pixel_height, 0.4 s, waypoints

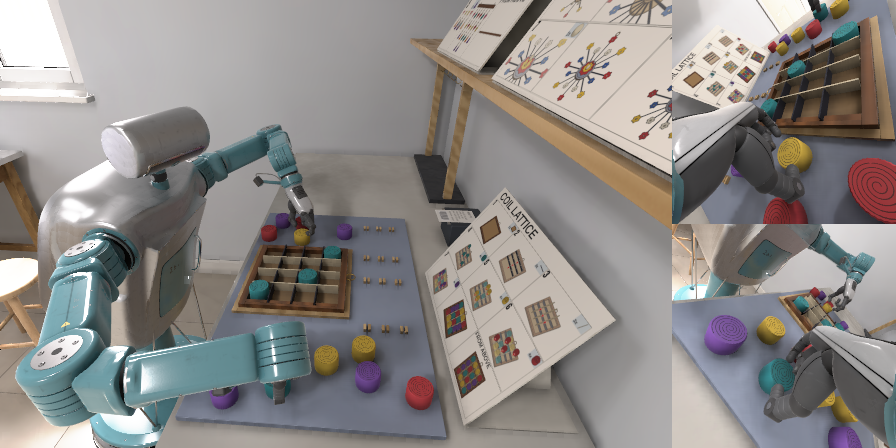R -98 577 423, 0 100 0, -19 0 98, 25, tips 16 19 106, 16 74 107, 6 44 71. L -94 566 917, 0 100 0, -66 0 75, 32, tips 15 -14 109, 15 -80 110, 6 -44 74. Base. Camera 616, 1 51 86, 100 -1 0

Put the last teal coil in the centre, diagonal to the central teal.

R278339091500500500485t500506499i501493498m500500496 L301230050500500500501t500500500i500500500m500500500
